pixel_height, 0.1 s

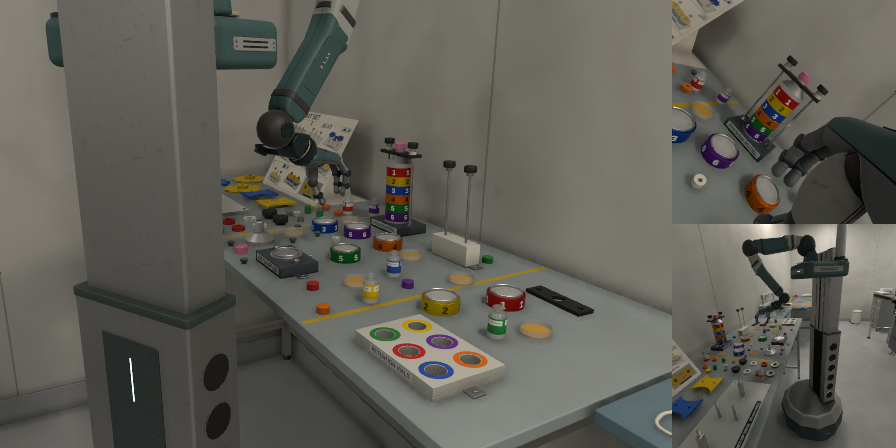R -9 295 1302, 20 95 23, 69 -31 65, 39, tips 15 21 124, 24 74 125, 6 75 125. Base. Camera 444, 0 27 96, 100 -1 0

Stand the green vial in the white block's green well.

R349199144497519503505t500497500i500502500m500502500 B500500500
